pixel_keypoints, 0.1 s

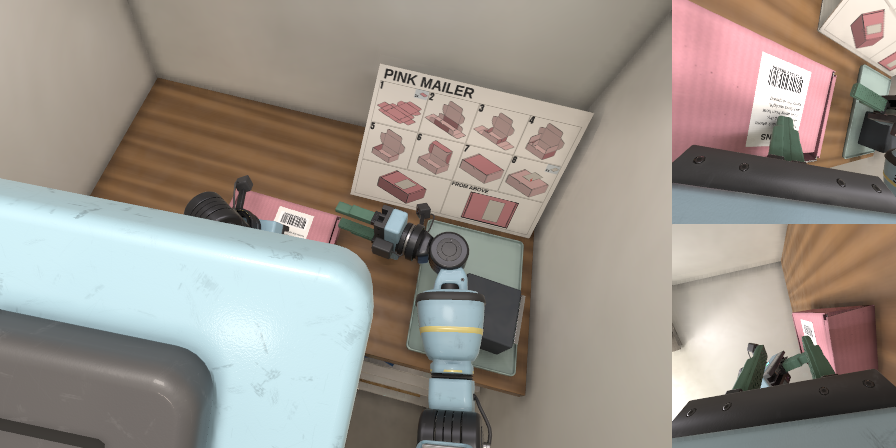R 16 -14 877, -89 -34 29, 10 50 86, 50. L -104 38 902, 44 21 87, 88 9 -46, 0. Base. Camera 915, 6 -44 -90

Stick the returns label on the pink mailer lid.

R565519502506473502509501502 L411509503451528503443526503 B500500500
